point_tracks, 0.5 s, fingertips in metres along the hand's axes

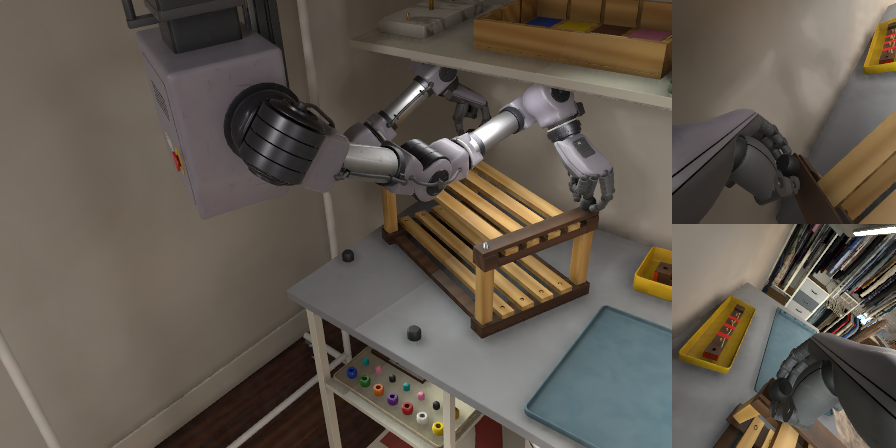R 507 -49 1262, 11 83 54, 55 40 -73, 29, tips 14 25 124, 22 69 125, 5 68 125, -12 41 57, -27 39 53. L 341 -229 1577, 11 84 54, -96 23 -17, 29, tips 15 -25 124, 22 -68 125, 5 -69 126, -12 -42 57, -27 -38 52. Base. Camera 924, -11 -84 -54
0: (593.9, 145.1, 1.197)
1: (576.8, 194.3, 1.279)
2: (597.2, 203.4, 1.244)
3 thumb: (0.014, 0.025, 0.124)
4 index: (0.022, 0.069, 0.125)
5 middle: (0.005, 0.068, 0.125)
6 ring: (-0.012, 0.041, 0.057)
7 little: (-0.027, 0.039, 0.053)
10: (470.7, 86.7, 1.513)
11: (461.3, 134.2, 1.573)
12: (479.3, 130.1, 1.581)
13 thumb: (0.015, -0.025, 0.124)
14 index: (0.022, -0.068, 0.125)
15 middle: (0.005, -0.069, 0.126)
16 ring: (-0.012, -0.042, 0.057)
17 little: (-0.027, -0.038, 0.052)
base: (0.000, 0.000, 0.000)

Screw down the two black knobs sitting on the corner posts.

0: (593.2, 145.5, 1.197)
1: (573.2, 201.1, 1.261)
2: (599.0, 197.8, 1.261)
3 thumb: (0.015, 0.023, 0.124)
4 index: (0.022, 0.070, 0.125)
5 middle: (0.005, 0.071, 0.125)
6 ring: (-0.012, 0.040, 0.064)
7 little: (-0.027, 0.038, 0.058)
10: (472.0, 86.2, 1.513)
11: (471.0, 136.3, 1.556)
12: (472.3, 127.1, 1.599)
13 thumb: (0.015, -0.022, 0.124)
14 index: (0.022, -0.071, 0.125)
15 middle: (0.005, -0.071, 0.126)
16 ring: (-0.012, -0.040, 0.064)
17 little: (-0.027, -0.037, 0.058)
